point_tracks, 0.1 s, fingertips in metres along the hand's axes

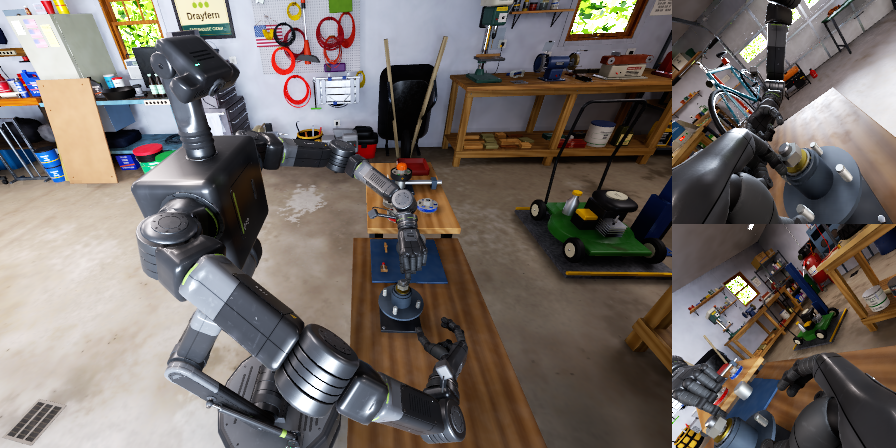R 242 259 755, -27 -40 88, 96 -19 21, 55, tips 15 12 125, 23 82 126, 7 82 125, -10 40 66, -21 40 59. L 206 151 897, 4 96 29, 0 -29 96, 32, tips 15 -11 124, 15 -74 125, 7 -43 74, -10 -40 66, -22 -39 59. Base. Camera 776, -4 -82 -57
0: (462.8, 365.9, 0.649)
1: (418.4, 330.9, 0.747)
2: (445.4, 323.0, 0.762)
3 thumb: (0.015, 0.012, 0.125)
4 index: (0.023, 0.082, 0.126)
5 middle: (0.007, 0.082, 0.125)
6 ring: (-0.010, 0.040, 0.066)
7 little: (-0.021, 0.040, 0.059)
10: (405.7, 235.8, 0.862)
11: (402.6, 270.1, 0.922)
12: (406.6, 278.0, 0.872)
13 thumb: (0.015, -0.011, 0.124)
14 index: (0.015, -0.074, 0.125)
15 middle: (0.007, -0.043, 0.074)
16 ring: (-0.010, -0.040, 0.066)
17 little: (-0.022, -0.039, 0.059)
base: (0.000, 0.000, 0.000)

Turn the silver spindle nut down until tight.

0: (462.6, 366.0, 0.648)
1: (418.3, 331.0, 0.746)
2: (445.3, 323.0, 0.762)
5 middle: (0.007, 0.083, 0.125)
10: (404.9, 239.7, 0.851)
11: (401.7, 273.7, 0.914)
12: (406.0, 282.8, 0.859)
14 index: (0.014, -0.083, 0.125)
17 little: (-0.021, -0.039, 0.059)
